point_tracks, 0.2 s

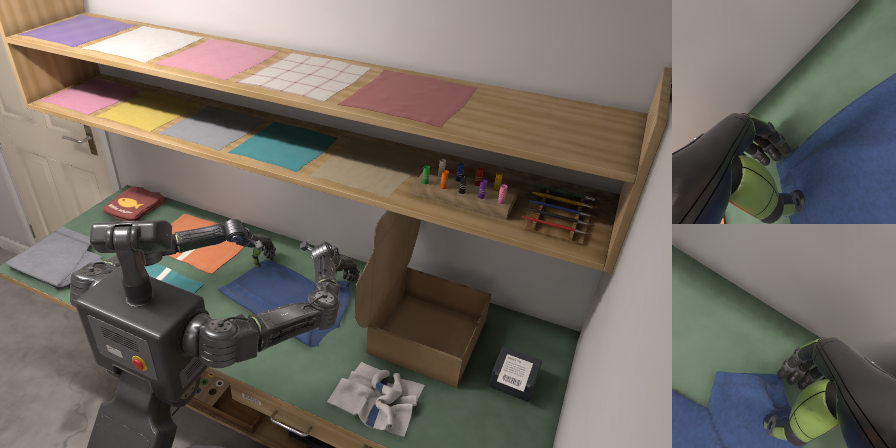R 18 203 2045, 2 81 58, 63 -46 62, 44, tips 15 17 125, 21 76 126, 4 77 125, -13 77 122, -28 79 109. L -268 136 2141, 3 80 59, -63 47 -61, 44, tips 15 -17 124, 21 -76 125, 4 -76 125, -13 -77 122, -28 -79 109. Base. Camera 1384, 0 -82 -58
0: (339.4, 253.4, 1.975)
1: (334.2, 284.4, 2.025)
2: (345.5, 275.0, 2.065)
3: (0.015, 0.017, 0.125)
4: (0.021, 0.076, 0.126)
5: (0.004, 0.077, 0.125)
6: (-0.013, 0.077, 0.122)
7: (-0.028, 0.079, 0.109)
10: (260.0, 233.9, 2.070)
11: (257.4, 263.8, 2.121)
12: (269.6, 255.0, 2.160)
13: (0.015, -0.017, 0.124)
14: (0.021, -0.076, 0.125)
15: (0.004, -0.076, 0.125)
16: (-0.013, -0.077, 0.122)
17: (-0.028, -0.079, 0.109)
base: (0.000, 0.000, 0.000)

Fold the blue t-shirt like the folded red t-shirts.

0: (339.1, 253.8, 1.976)
1: (334.0, 284.6, 2.027)
2: (345.3, 275.1, 2.067)
3: (0.015, 0.018, 0.125)
5: (0.004, 0.076, 0.126)
10: (259.9, 234.1, 2.069)
11: (257.2, 264.0, 2.121)
12: (269.5, 255.2, 2.160)
17: (-0.027, -0.078, 0.109)
